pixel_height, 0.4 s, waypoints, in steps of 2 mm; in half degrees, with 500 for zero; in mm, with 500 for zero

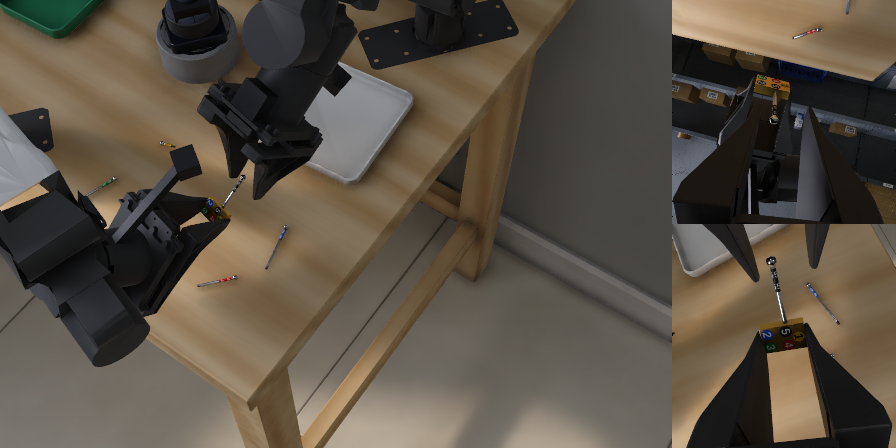R -154 788 503, 50 69 52, 67 7 -74, 30. L -111 762 527, -56 70 -45, 71 11 -70, 32. Camera 1676, -3 85 53, 100 3 0

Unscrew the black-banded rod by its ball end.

R210213444501501499490 L243174464440571454499
